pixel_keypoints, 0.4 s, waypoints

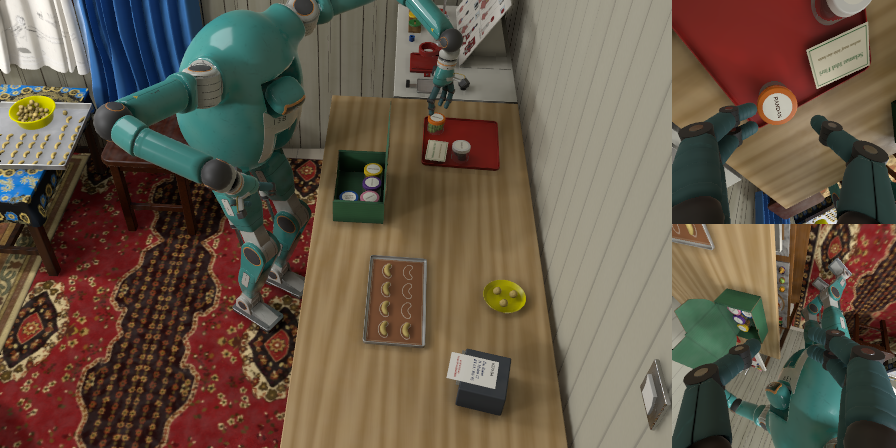R -200 -72 1919, 32 18 93, -93 23 27, 52, tips 0 -35 146, 12 34 147, -12 34 147. L 335 -386 2434, -10 79 61, -60 44 -66, 59, tips 0 39 145, 12 -38 147, -12 -37 147. Base. Camera 1573, 0 -70 -71

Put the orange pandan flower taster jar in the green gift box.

R402442500436451499409462500t500500500i500501500m500501500 L605295517591350515605336518t500507500i500493500m500493500 B500500500
